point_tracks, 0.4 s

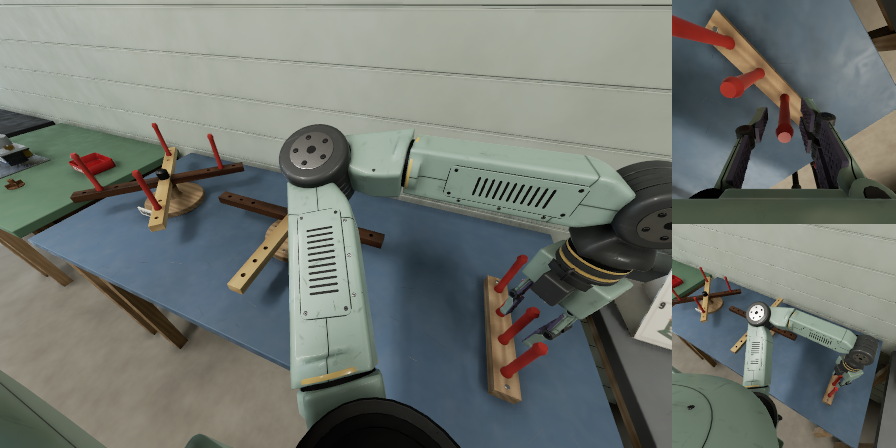R 319 162 411, -1 74 67, 40 62 -68, 42. Base. Head 23 42. Camera 502, 0 -74 -67
0: (570.2, 276.6, 0.331)
1: (507.5, 303.2, 0.432)
2: (541.2, 335.7, 0.390)
base: (0.000, 0.000, 0.000)
head: (0.400, 0.735)

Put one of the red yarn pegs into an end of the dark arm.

0: (556.0, 288.9, 0.351)
1: (499.8, 311.7, 0.452)
2: (531.1, 343.4, 0.410)
